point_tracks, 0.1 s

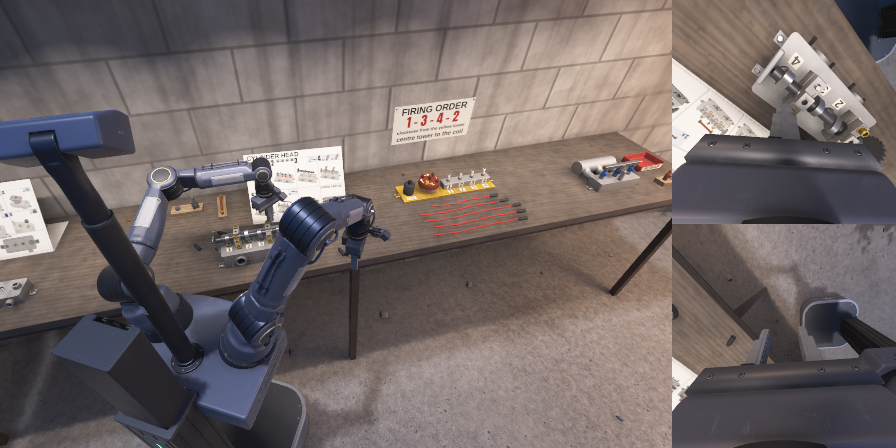R 66 119 1126, 2 74 68, -27 65 -71, 40. L -256 -23 1349, 1 74 68, -65 52 -56, 0. Base. Camera 1037, -2 -73 -68
0: (356.2, 233.1, 1.045)
1: (357.4, 253.0, 1.147)
2: (353.1, 266.4, 1.105)
10: (264.8, 192.6, 1.268)
11: (267.3, 218.4, 1.343)
12: (271.2, 215.8, 1.355)
base: (0.000, 0.000, 0.000)

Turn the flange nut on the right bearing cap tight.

0: (356.5, 233.4, 1.044)
1: (357.6, 253.2, 1.147)
2: (353.4, 266.6, 1.105)
10: (260.4, 196.7, 1.250)
11: (261.5, 224.0, 1.320)
12: (269.2, 218.7, 1.342)
